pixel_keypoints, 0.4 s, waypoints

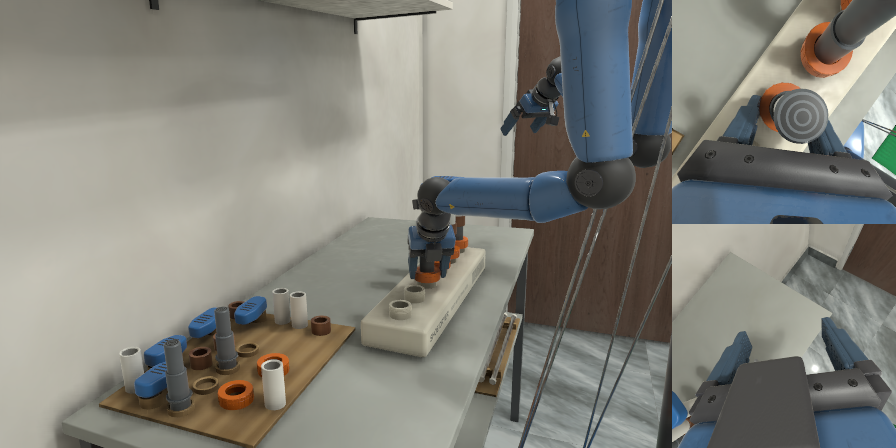R 542 -282 1576, -20 51 83, 94 -13 30, 94. L 210 107 1230, 4 74 68, 100 -4 -1, 59. Base. Camera 542, -5 -96 -27

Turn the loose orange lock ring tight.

R703313500 L572510518600574482575563523 B500500500
